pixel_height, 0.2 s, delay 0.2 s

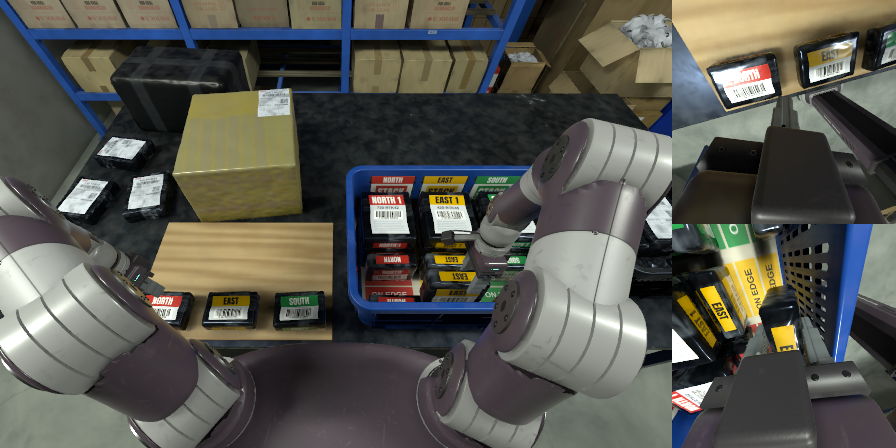R 321 683 314, -1 99 -15, 0 -15 -99, 48. L -439 717 300, 22 97 2, 91 -20 -37, 0. Base. Head 0 55. Camera 905, 0 82 57, 100 0 0

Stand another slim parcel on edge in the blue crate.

R473290149495500499495 L156289187 B500500500
